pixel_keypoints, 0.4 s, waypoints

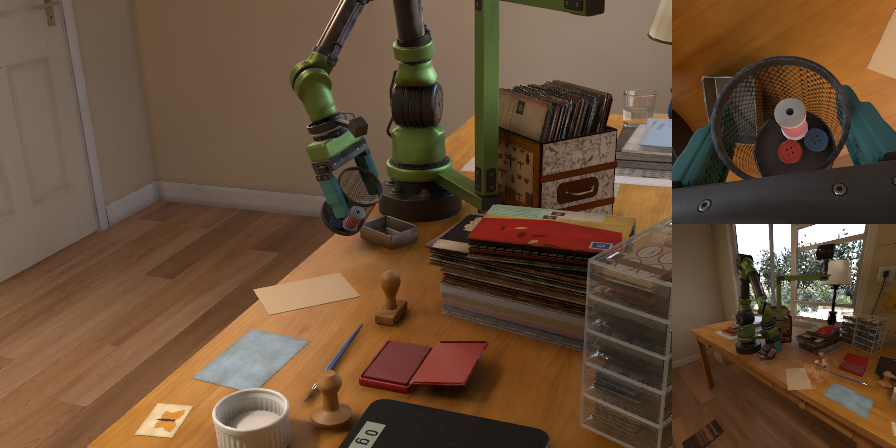R 38 -43 1486, 37 89 27, -64 46 -62, 81. Camera 600, -6 -93 -36

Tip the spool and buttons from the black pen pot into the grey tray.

R520369516544432537508468552
